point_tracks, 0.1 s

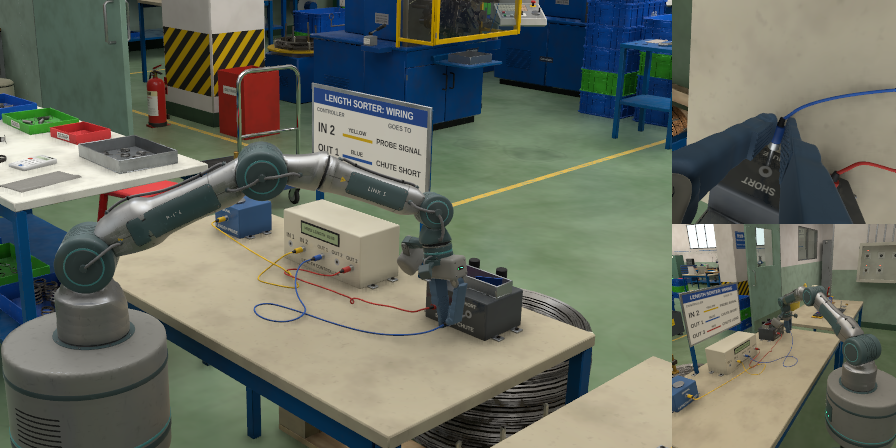R 242 213 2087, 14 98 16, -66 -3 75, 11. Base. Camera 1735, 1 -95 -32
0: (439.1, 267.1, 2.067)
1: (450.9, 321.1, 2.075)
2: (440.5, 319.6, 2.098)
base: (0.000, 0.000, 0.000)

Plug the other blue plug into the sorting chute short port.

0: (440.8, 266.2, 2.070)
1: (450.8, 319.9, 2.082)
2: (443.9, 318.9, 2.097)
